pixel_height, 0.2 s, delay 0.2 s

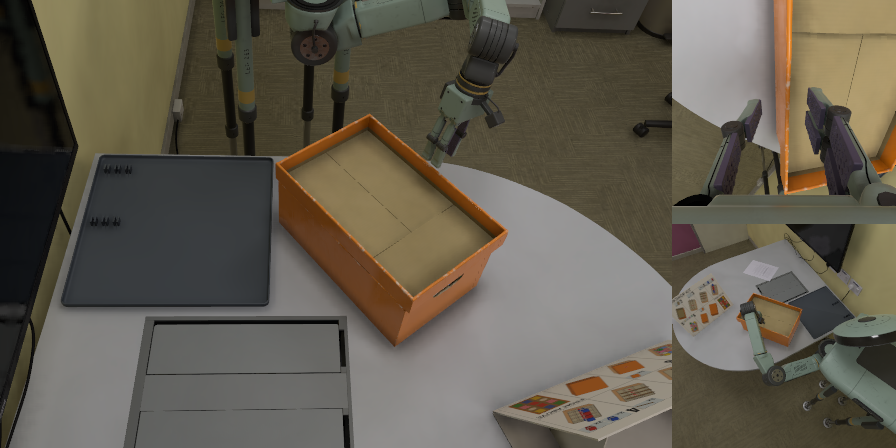R 271 867 876, -17 98 -14, -76 -22 -62, 48. Base. Camera 1098, 5 79 62, 100 -6 0

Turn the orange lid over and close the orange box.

R450145233478500528518 B500500500
